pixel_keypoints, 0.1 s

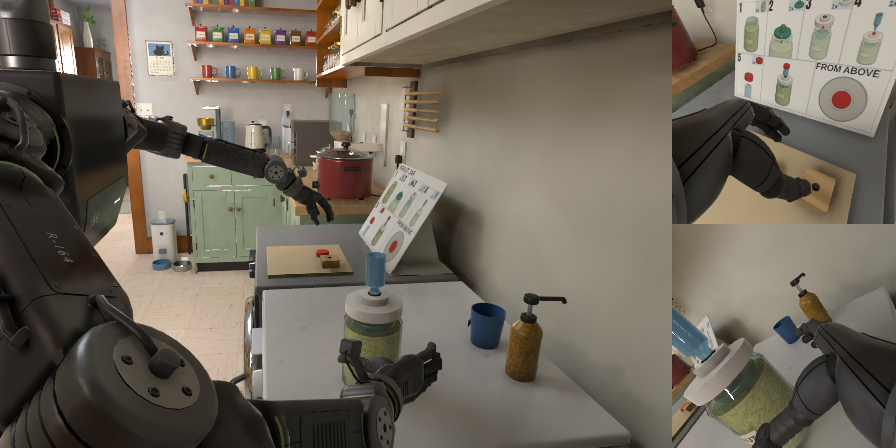R 76 195 682, -23 -9 97, 97 -4 22, 81, tips 13 -31 89, 18 110 89, 4 110 91, -11 111 87, -26 104 71. L -37 -13 1291, 41 91 -8, -54 17 -83, 54, tips 13 -6 105, 20 -72 105, 6 -73 105, -8 -34 55, -18 -32 50. Base. Camera 1324, 2 -96 -26

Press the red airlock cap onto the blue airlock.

R580739500519693501578683499t500500500i500501499m500500500r500500500l500501498 L469446531477506540489498547t500501500i500500500m500500500r500500500l500500500 B500500500
